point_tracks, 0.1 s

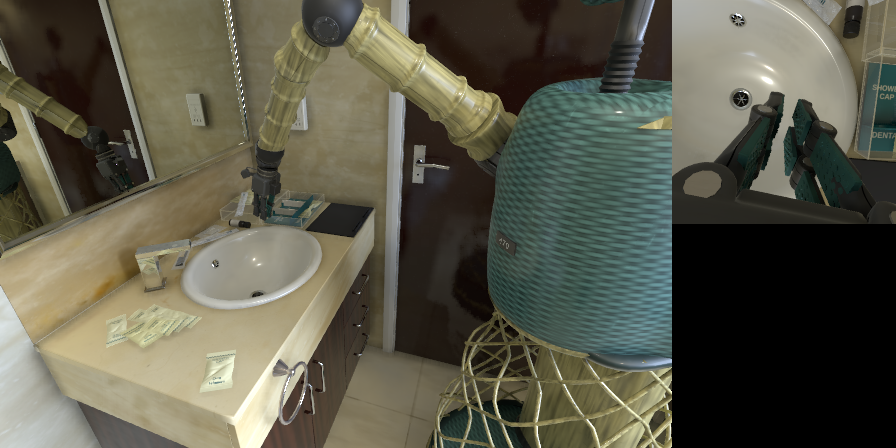R -247 -41 1213, -21 79 57, 49 -42 76, 13. Base. Camera 634, -4 -89 -45
0: (265.2, 180.2, 1.144)
1: (258.4, 212.7, 1.201)
2: (264.8, 208.9, 1.226)
base: (0.000, 0.000, 0.000)

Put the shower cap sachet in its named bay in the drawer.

0: (257.9, 184.3, 1.107)
1: (250.3, 219.5, 1.151)
2: (255.1, 215.3, 1.180)
